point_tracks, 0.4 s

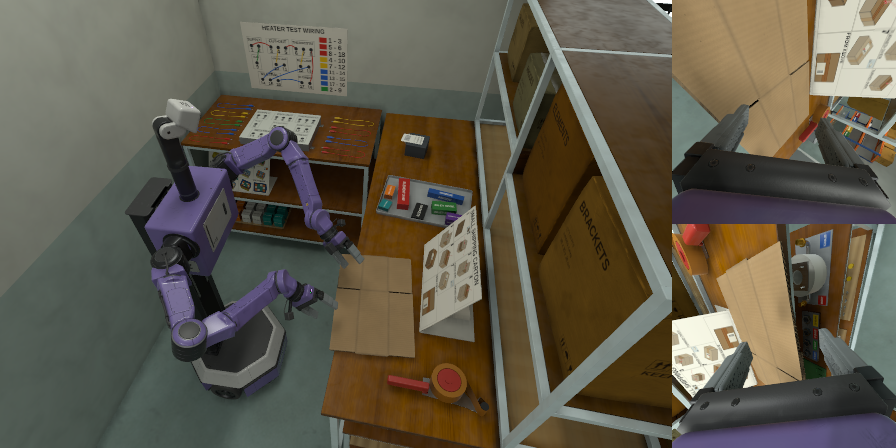R -41 306 1382, 71 54 45, -69 44 57, 94. L 60 142 1453, 62 77 16, 52 -25 -81, 94. Base. Camera 1276, -1 -69 -72
0: (298.2, 293.3, 1.328)
1: (334.6, 303.4, 1.350)
2: (313.0, 313.5, 1.415)
10: (331.2, 236.6, 1.434)
11: (359.8, 258.2, 1.407)
12: (342.9, 263.4, 1.500)
base: (0.000, 0.000, 0.000)

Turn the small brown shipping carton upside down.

0: (298.2, 293.3, 1.328)
1: (330.6, 305.3, 1.361)
2: (316.6, 311.8, 1.403)
10: (331.3, 240.6, 1.450)
11: (356.8, 262.8, 1.437)
12: (345.3, 266.2, 1.501)
